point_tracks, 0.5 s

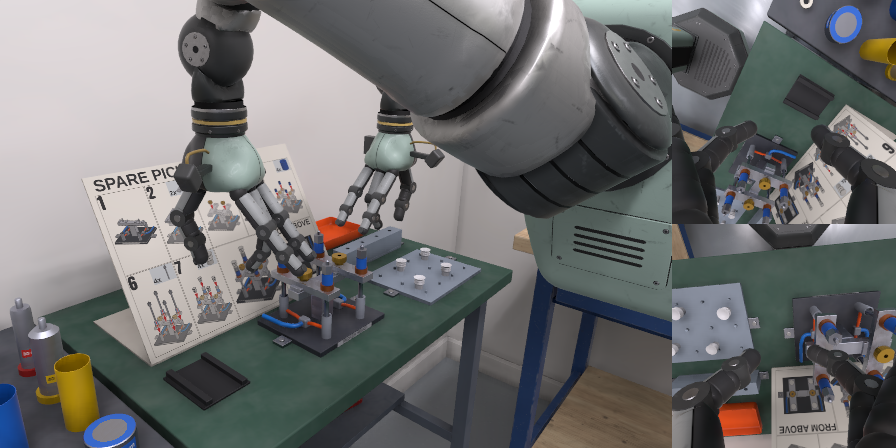R 91 -14 886, -3 94 33, -66 23 -71, 42, tips 0 -31 145, 23 99 132, 0 29 147, -23 100 131. L -131 37 614, -3 94 33, -96 -11 24, 50, tips 0 35 145, 23 -99 133, 0 -33 147, -23 -96 135. Base. Camera 463, 2 -94 -33
0: (392.6, 146.0, 0.846)
1: (398.1, 211.2, 0.908)
2: (376.8, 219.1, 0.863)
3: (0.000, -0.031, 0.145)
4: (0.023, 0.099, 0.132)
5: (0.000, 0.029, 0.147)
6: (-0.023, 0.100, 0.131)
10: (220.6, 155.2, 0.574)
11: (199.3, 250.5, 0.622)
12: (252.4, 257.9, 0.606)
13: (0.000, 0.035, 0.145)
14: (0.023, -0.099, 0.133)
15: (0.000, -0.033, 0.147)
16: (-0.023, -0.096, 0.135)
base: (0.000, 0.000, 0.000)

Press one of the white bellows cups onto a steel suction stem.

0: (422.8, 173.3, 0.931)
1: (426.3, 231.1, 0.994)
2: (408.5, 239.5, 0.948)
4: (0.023, 0.102, 0.129)
5: (0.000, 0.029, 0.146)
6: (-0.023, 0.103, 0.129)
10: (221.1, 155.2, 0.574)
11: (199.4, 250.4, 0.623)
12: (253.0, 257.8, 0.606)
14: (0.023, -0.104, 0.128)
16: (-0.023, -0.100, 0.132)
